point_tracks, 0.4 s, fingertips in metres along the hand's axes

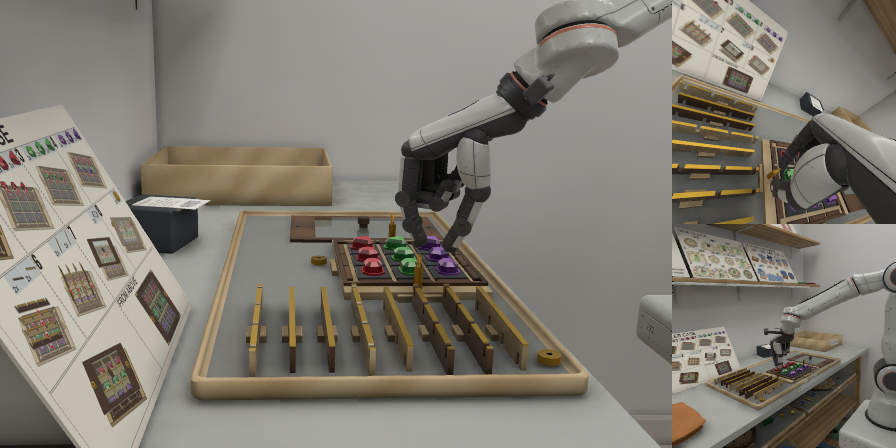R 130 15 921, -8 96 26, -90 -18 40, 8, tips 21 46 177, 22 87 178, 9 62 105, -14 57 94, -31 56 84. Base. Camera 332, 2 -97 -23
0: (445.2, 142.8, 0.890)
1: (444.7, 236.2, 0.916)
2: (424.4, 232.3, 0.927)
3 thumb: (0.021, 0.046, 0.177)
4 index: (0.022, 0.087, 0.178)
5 middle: (0.009, 0.062, 0.105)
6 ring: (-0.014, 0.057, 0.094)
7 little: (-0.031, 0.056, 0.084)
base: (0.000, 0.000, 0.000)

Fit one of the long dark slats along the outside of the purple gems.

0: (444.6, 172.6, 0.808)
1: (440.7, 273.7, 0.836)
2: (419.7, 271.2, 0.836)
3 thumb: (0.021, 0.047, 0.176)
4 index: (0.022, 0.086, 0.178)
5 middle: (0.008, 0.062, 0.106)
6 ring: (-0.014, 0.057, 0.093)
7 little: (-0.030, 0.056, 0.084)
